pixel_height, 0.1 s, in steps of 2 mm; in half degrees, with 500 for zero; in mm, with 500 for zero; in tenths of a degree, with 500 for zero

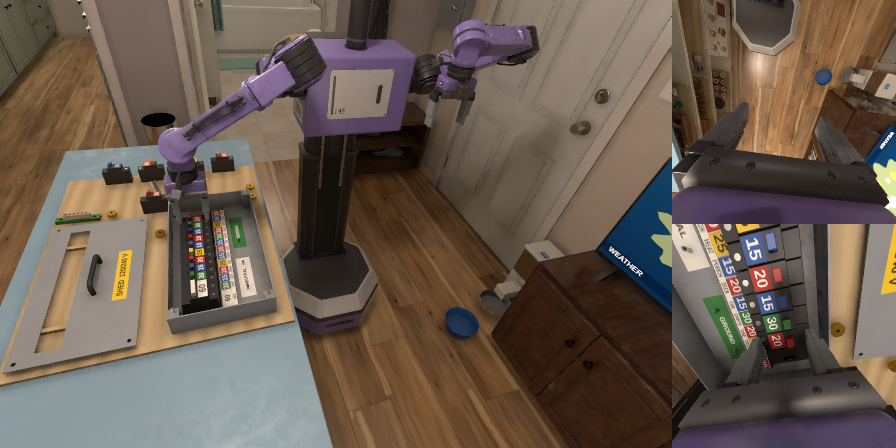R -325 651 739, 0 100 0, -95 0 -31, 58. L 350 427 966, 0 100 0, 95 0 31, 94. Base. Camera 1562, 6 66 75, 100 -9 0

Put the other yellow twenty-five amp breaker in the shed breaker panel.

R188197474 L444120567 B500500500
